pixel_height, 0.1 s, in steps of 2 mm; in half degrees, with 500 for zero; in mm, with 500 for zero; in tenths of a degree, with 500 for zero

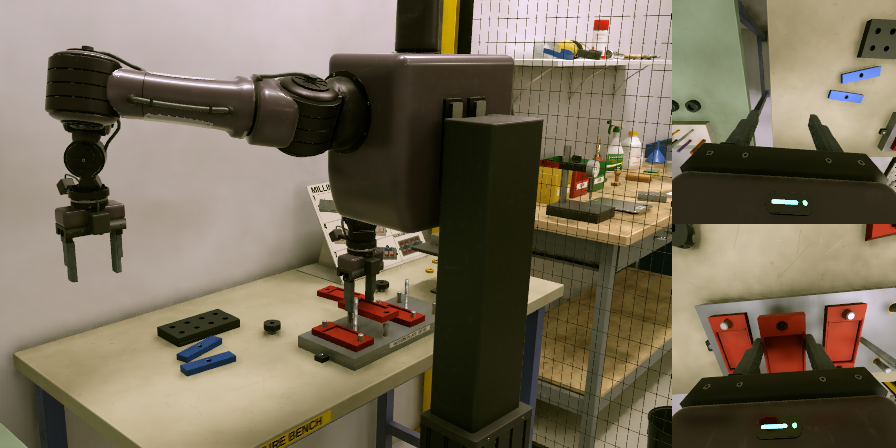R 63 567 1485, 0 100 0, 68 0 73, 59. L -434 397 1187, 0 100 0, 74 0 67, 72. Base. Camera 1500, 0 25 97, 100 -1 0

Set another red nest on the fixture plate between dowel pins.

R359303466500500500490 L094269551 B500500500
